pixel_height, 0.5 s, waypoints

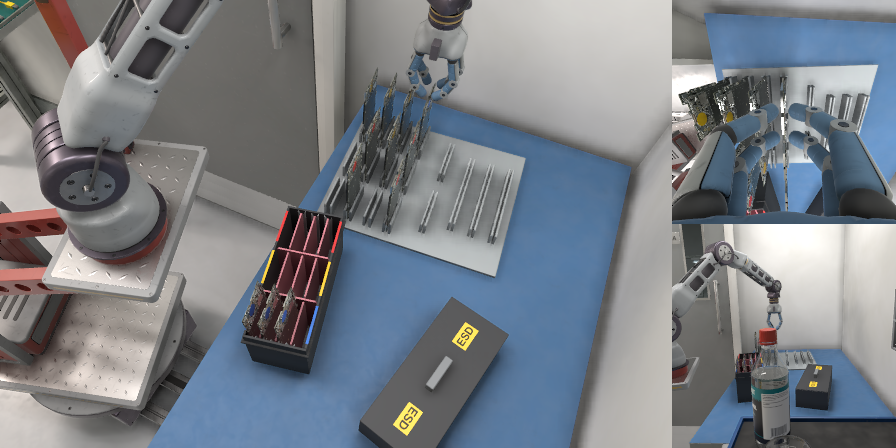R 188 725 796, 0 100 0, 93 0 -37, 10, tips 18 -13 147, 18 13 146, -18 13 147, -18 -13 147. Base. Camera 916, 0 84 54, 100 0 0

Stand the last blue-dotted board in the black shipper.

R428098155500500500502t500499500i500500500m500500500r500499500
